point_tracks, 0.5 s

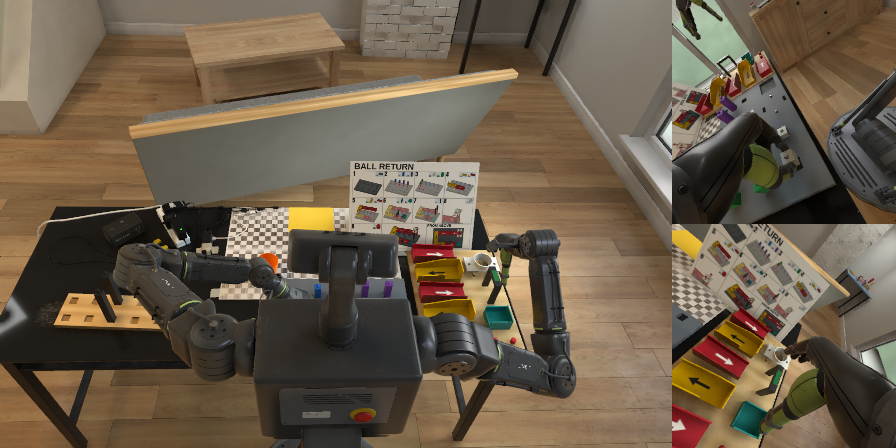R 444 111 1358, -5 71 70, -5 -70 71, 96, tips 15 -12 123, 21 106 124, 4 106 125, -13 107 122, -28 104 102. L -97 288 1375, -4 80 59, -100 1 -7, 7, tips 15 -31 124, 15 -60 125, 7 -45 62, -11 -43 56, -22 -42 51. Base. Camera 1247, 5 -70 -71
0: (509.9, 233.1, 1.274)
1: (503.1, 280.2, 1.317)
2: (491.1, 248.0, 1.400)
3: (0.015, -0.012, 0.123)
4: (0.021, 0.106, 0.124)
5: (0.004, 0.106, 0.125)
6: (-0.013, 0.107, 0.122)
7: (-0.028, 0.104, 0.102)
10: (299.6, 295.8, 1.304)
11: (295.0, 327.0, 1.374)
12: (304.7, 326.8, 1.376)
13: (0.015, -0.031, 0.124)
14: (0.015, -0.060, 0.125)
15: (0.007, -0.045, 0.062)
16: (-0.011, -0.043, 0.056)
17: (-0.022, -0.042, 0.051)
base: (0.000, 0.000, 0.000)

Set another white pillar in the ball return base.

0: (509.9, 233.1, 1.274)
1: (503.0, 280.2, 1.317)
2: (491.1, 248.0, 1.399)
10: (298.5, 297.7, 1.315)
11: (295.3, 329.0, 1.383)
12: (302.5, 328.9, 1.385)
13: (0.017, -0.044, 0.120)
14: (0.018, -0.047, 0.121)
